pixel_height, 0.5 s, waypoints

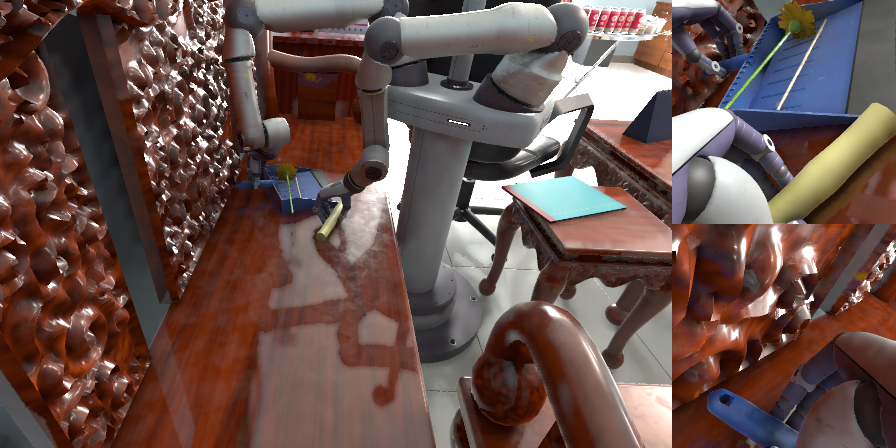R -235 628 1131, -14 99 -5, -35 -1 93, 17, tips 17 33 137, 24 66 138, 6 67 138, -13 67 134. L 26 663 1000, 0 100 -1, 88 0 -48, 20, tips 18 -35 136, 24 -73 137, 6 -70 137, -13 -69 134. Camera 679, 3 57 82, 100 -5 0

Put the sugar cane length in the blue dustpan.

R253182051500500500485t502521493i499489496m500494497r500496498 L334214026500499499485t500485496i499509498m500507498r500503499
